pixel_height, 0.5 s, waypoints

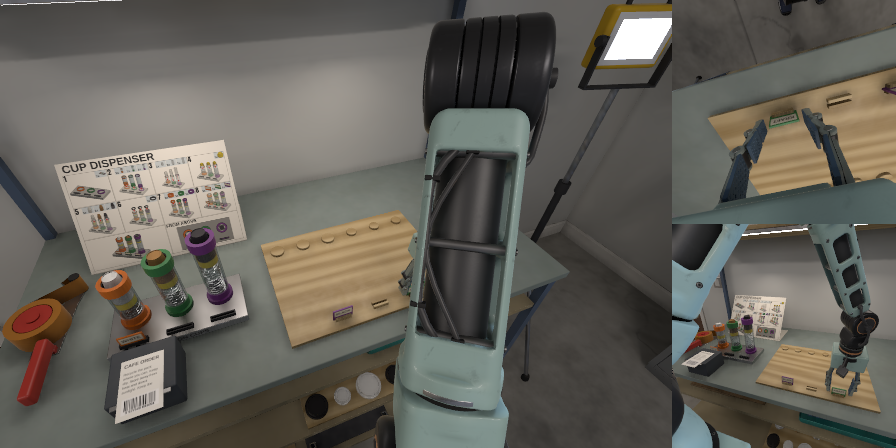R 203 640 523, -6 99 15, -93 0 -37, 64. Base. Camera 691, 0 65 76, 100 0 0

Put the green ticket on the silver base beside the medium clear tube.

R417282051500500499475 B500500500
